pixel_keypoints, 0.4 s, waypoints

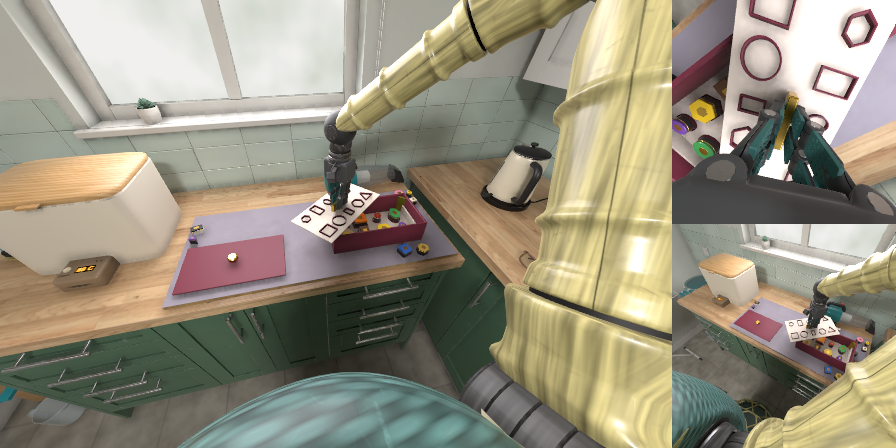R 10 -78 745, -1 74 67, -81 -39 43, 12. Base. Head -20 42. Camera 582, 0 -74 -67

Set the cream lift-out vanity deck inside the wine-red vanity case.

R528415492526467493522462493 B500500500
